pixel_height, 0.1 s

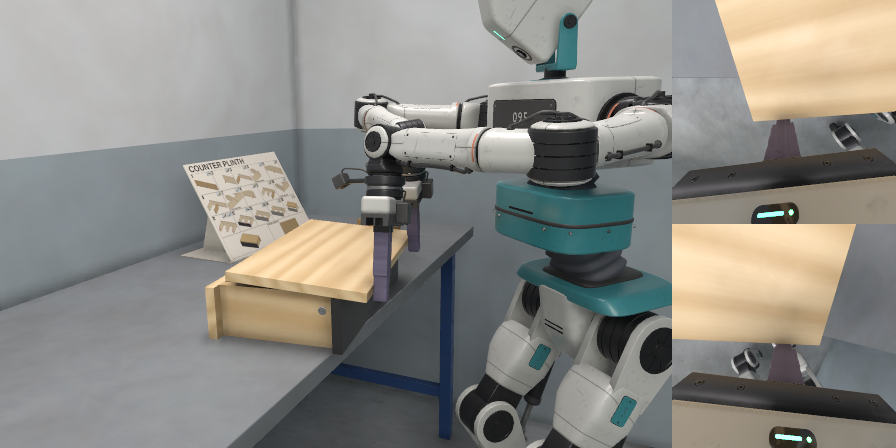R 169 323 1220, 7 98 20, 31 -21 93, 0. L 68 323 900, -6 98 -20, 31 21 93, 0. Base. Camera 420, -1 21 98, 100 3 0

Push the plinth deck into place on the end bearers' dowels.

R408244097500500500501 L375293097500500500500 B500500500
